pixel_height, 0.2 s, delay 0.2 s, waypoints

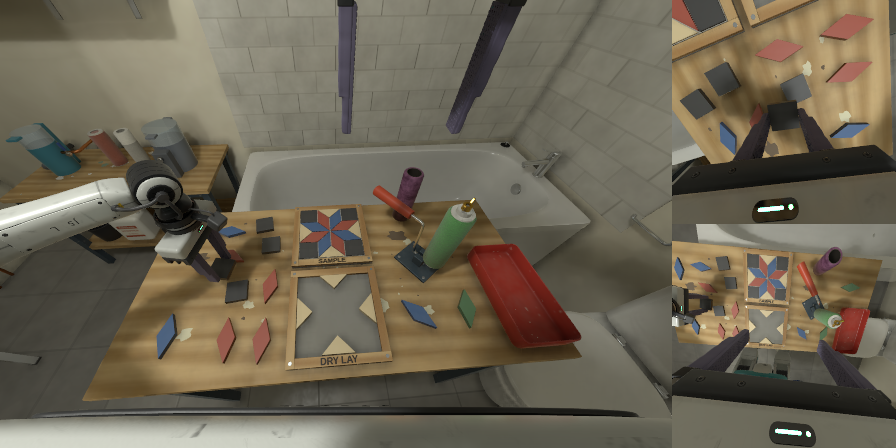R 83 134 285, 0 100 0, 100 0 0, 128. L -288 490 277, -1 100 0, -11 0 -99, 53. Base. Head 0 50. Camera 564, 0 77 64, 100 0 0

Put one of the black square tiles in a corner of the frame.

R400119430 L258269073500495499496 B499500500 E500499
